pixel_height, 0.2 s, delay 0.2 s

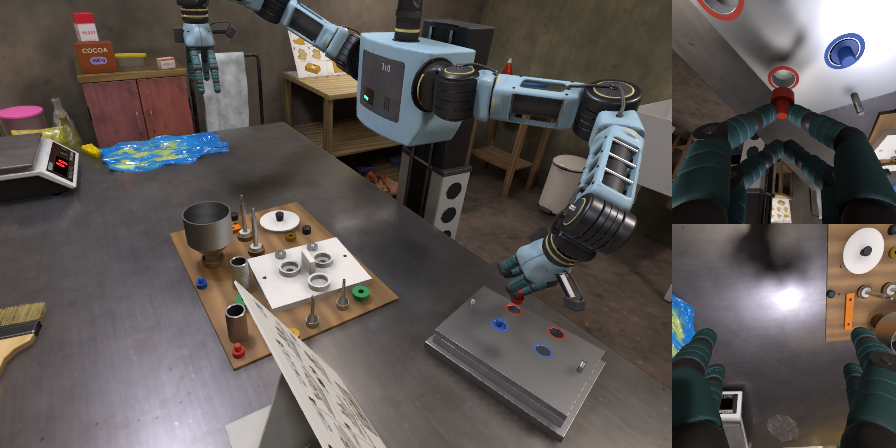R -321 244 1044, 0 100 0, 44 0 -90, 112, tips 19 -66 131, 19 66 131, -19 66 131, -19 -66 131. L 350 474 578, -9 88 47, -97 2 -23, 5, tips 19 9 130, 19 -13 131, -19 -5 130, -19 5 130. Base. Camera 578, 2 53 85, 100 -4 0

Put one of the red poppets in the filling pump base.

R203081334500500500500 L514282103500500500495t500486493i500525486m500520488r500480488 B500500500
